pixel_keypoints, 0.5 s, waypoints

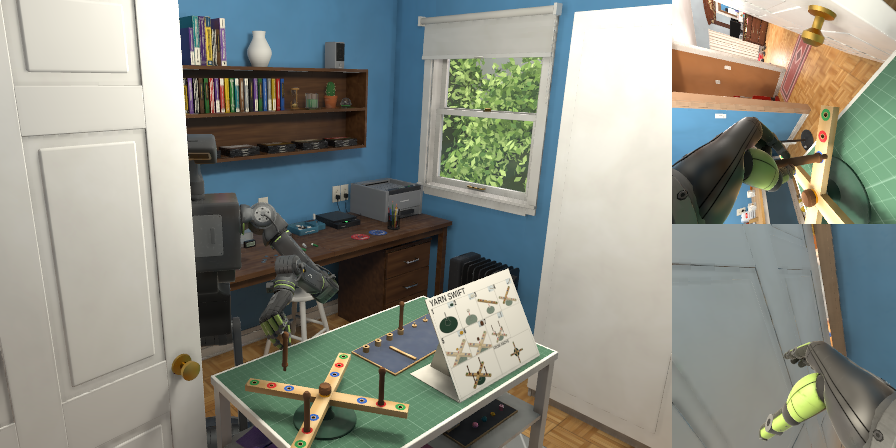R -657 -22 1335, 66 64 -39, -47 -6 -88, 96, tips 15 -12 123, 21 106 124, 4 106 125, -13 107 122, -28 104 102. L -143 324 1413, 40 90 -18, 72 -18 67, 2, tips 15 -34 124, 16 -57 126, 6 -45 63, -10 -42 56, -22 -41 51. Base. Camera 886, 1 -96 -27

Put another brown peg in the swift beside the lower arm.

R224443500 L418625482436687478432689482t501488496i502511496m500500500r500500500l500500500 B500500500
